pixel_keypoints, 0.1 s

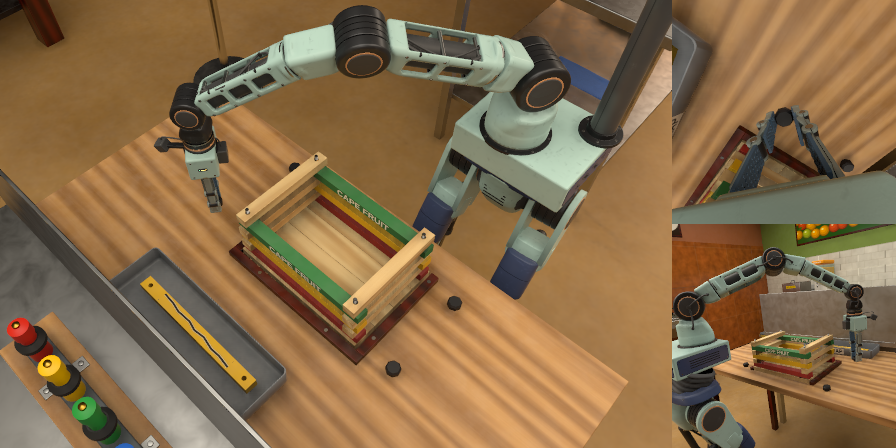R -274 -58 1371, 0 58 81, -15 -80 57, 28. Base. Camera 1154, -1 -58 -81

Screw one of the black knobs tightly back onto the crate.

R369389461381449470377440457 B500500500
